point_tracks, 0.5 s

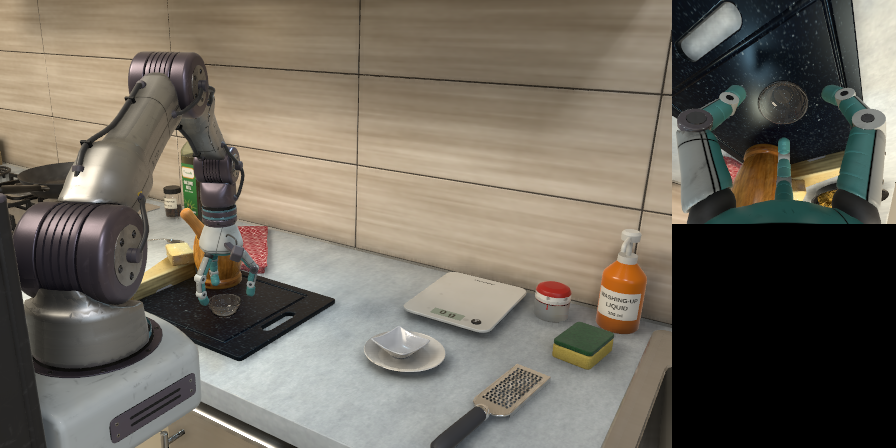R -202 117 1130, -1 95 31, -100 -2 4, 82, tips 0 -48 123, 41 24 123, -41 24 123. Camera 526, 1 -95 -31
0: (219.3, 224.9, 1.093)
1: (250.7, 289.0, 1.128)
2: (194.5, 287.6, 1.132)
3: (0.000, -0.048, 0.123)
4: (0.041, 0.024, 0.123)
5: (-0.041, 0.024, 0.123)

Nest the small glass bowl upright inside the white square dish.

0: (220.0, 235.8, 1.102)
1: (248.5, 299.0, 1.136)
2: (198.2, 297.9, 1.140)
3: (0.000, -0.044, 0.123)
4: (0.036, 0.021, 0.123)
5: (-0.036, 0.021, 0.123)
